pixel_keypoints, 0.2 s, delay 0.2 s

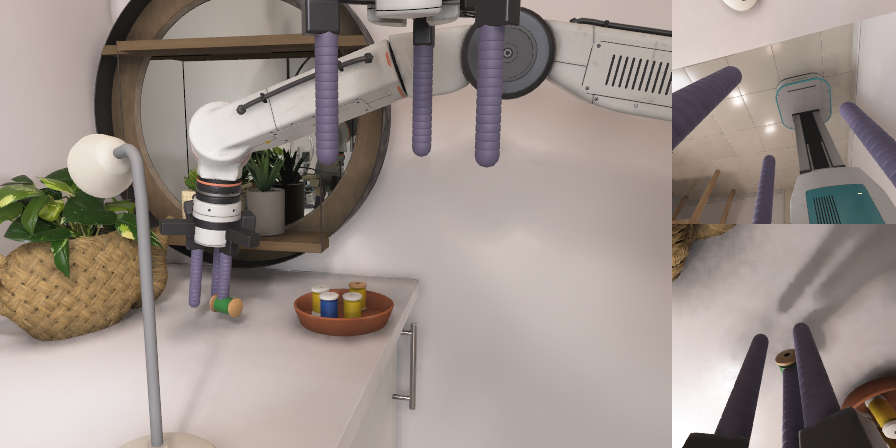R -188 113 908, -12 96 27, 12 -26 96, 33. L 58 -59 465, 1 98 18, 26 -18 95, 116. Camera 307, -1 -98 -18

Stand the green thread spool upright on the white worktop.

R392428471383554474388541465 L577143499585378499560392499
